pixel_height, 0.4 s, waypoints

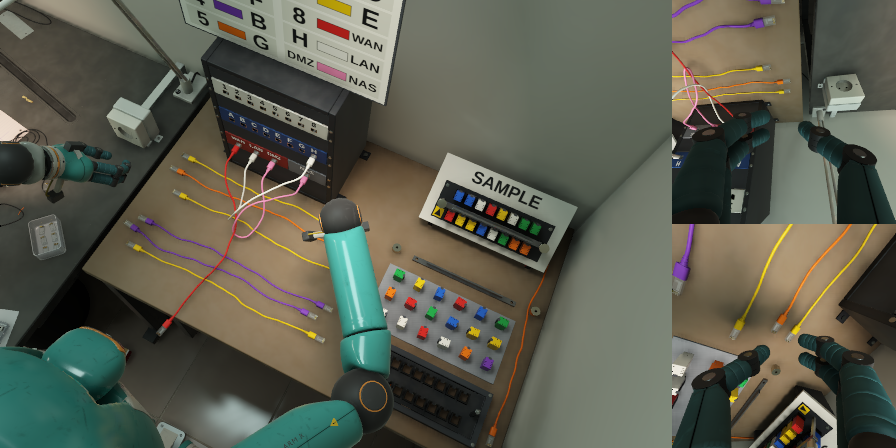R 64 1073 477, 12 96 26, -19 -23 95, 31, tips 0 -24 145, 12 24 147, -12 24 147. L -420 974 599, 38 78 50, -79 -1 61, 31, tips 0 24 145, 12 -23 146, -12 -23 146. Base. Camera 1171, 3 90 43, 100 -3 0

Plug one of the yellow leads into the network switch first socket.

R351242079483554518499t500500500i500499499m500500500 L112161196500500500499t500500500i500501500m500500500 B500500500
